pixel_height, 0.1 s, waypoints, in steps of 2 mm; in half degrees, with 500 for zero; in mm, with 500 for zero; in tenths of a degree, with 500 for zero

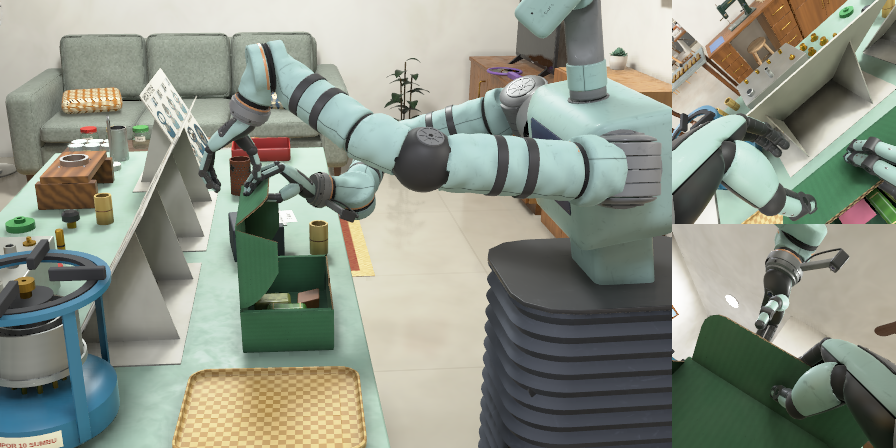R -146 448 1321, -83 36 -42, -38 -92 -2, 0, tips 14 40 101, 13 49 104, 3 47 106. L -166 397 1262, 20 97 16, 98 -21 6, 55, tips 12 -5 104, 18 -73 105, 4 -74 106. Base. Camera 1468, 0 35 94, 100 0 0

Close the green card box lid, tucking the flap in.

R253203503499499515500t503520488i504482492m501488494 L234179534500500501499t500500500i500500500m500500500 B500500500
